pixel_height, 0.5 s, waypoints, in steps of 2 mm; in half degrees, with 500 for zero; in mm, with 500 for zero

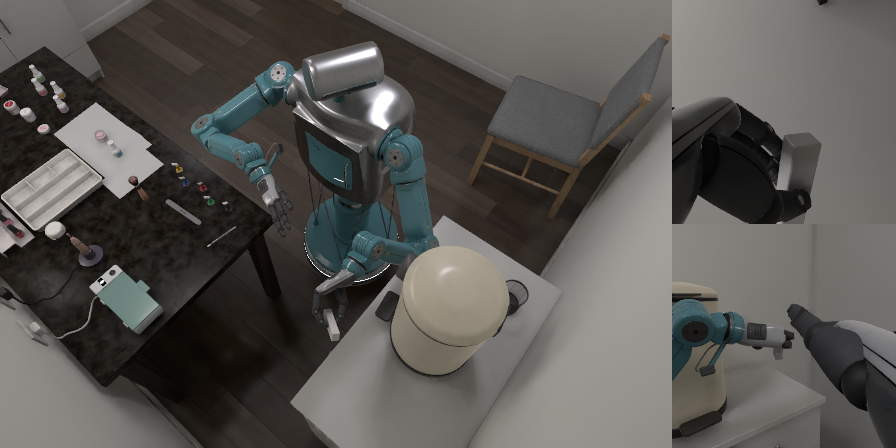R -124 1145 686, 73 60 -31, -9 -37 -92, 28, tips 55 104 74, 26 141 100, 5 154 101. L -28 1172 372, 1 38 -93, 99 10 5, 15, tips 15 -29 124, 21 -61 124, 3 -57 126. Camera 2246, -1 87 49, 100 1 0

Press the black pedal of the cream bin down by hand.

R341250476479467555501t500500500i500503496m500500500 L360260582535534522485t498487496i500502499m501511495
